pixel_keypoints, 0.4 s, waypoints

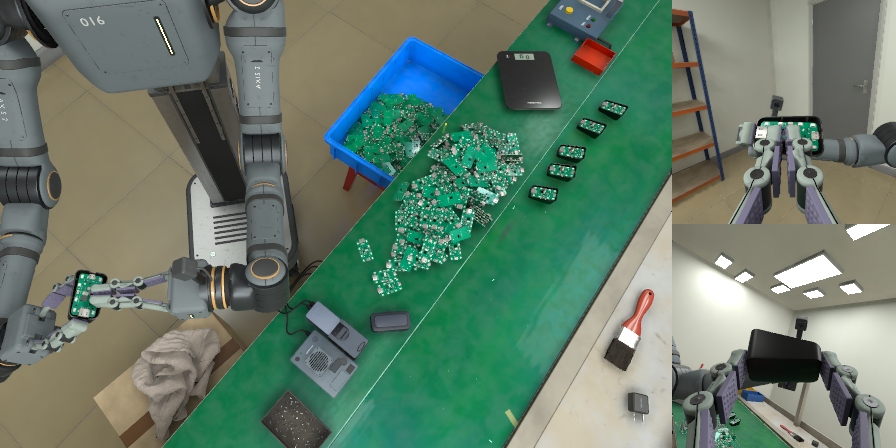R -377 115 664, 82 -47 -33, 20 78 -59, 66. L -329 102 650, -99 5 -11, -10 -91 41, 2. Camera 1135, 1 -38 -93

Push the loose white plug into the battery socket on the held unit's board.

R199673536267603577262662583 L366614550295611588292627588
